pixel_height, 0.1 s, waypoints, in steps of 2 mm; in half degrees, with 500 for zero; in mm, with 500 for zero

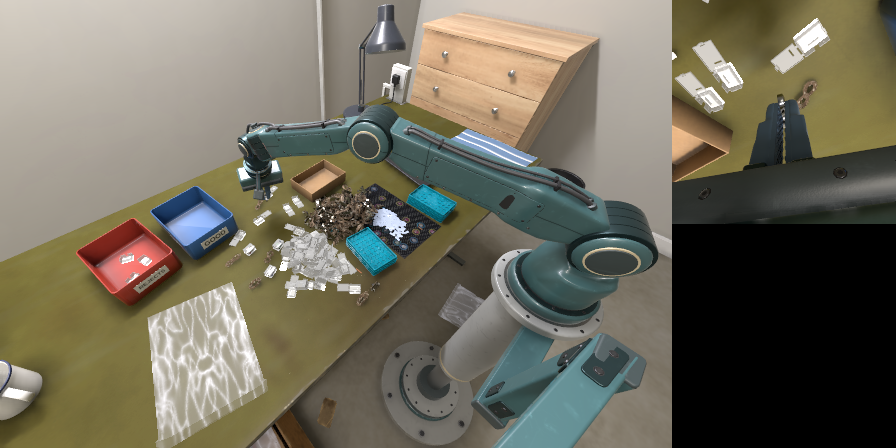R -214 552 606, -11 96 26, -93 0 -37, 5. Camera 1364, 0 75 66, 100 0 0

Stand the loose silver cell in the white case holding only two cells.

R264184405515450510501
